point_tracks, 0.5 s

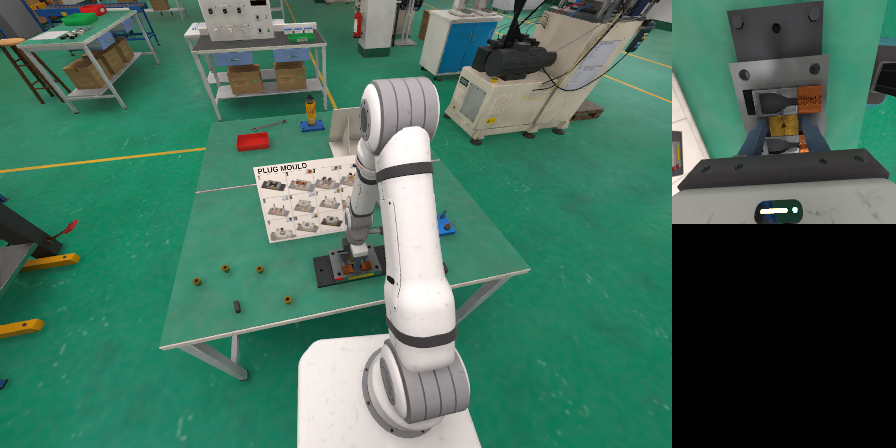R 66 122 872, 0 64 77, 21 75 -63, 50. Base. Camera 1601, 0 -65 -76
0: (355.6, 237.0, 0.780)
1: (351.0, 249.1, 0.894)
2: (356.1, 265.3, 0.850)
base: (0.000, 0.000, 0.000)

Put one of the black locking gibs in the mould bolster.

0: (365.8, 230.4, 0.751)
1: (359.7, 243.3, 0.866)
2: (365.5, 260.6, 0.821)
